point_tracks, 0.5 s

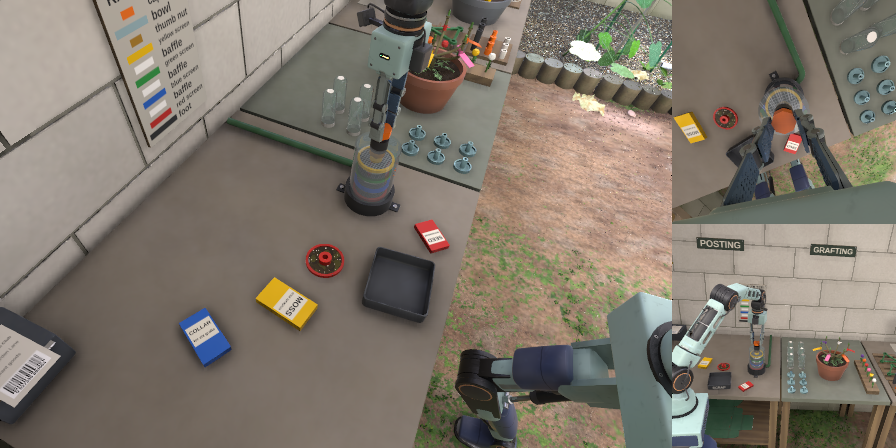R 91 -191 748, -7 63 77, 56 -61 55, 36. Base. Camera 666, 8 -62 -78
0: (394.6, 63.3, 0.656)
1: (375.1, 129.9, 0.733)
2: (389.8, 116.0, 0.764)
base: (0.000, 0.000, 0.000)

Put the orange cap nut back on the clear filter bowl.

0: (394.9, 63.6, 0.657)
1: (370.8, 121.1, 0.751)
2: (395.0, 124.6, 0.749)
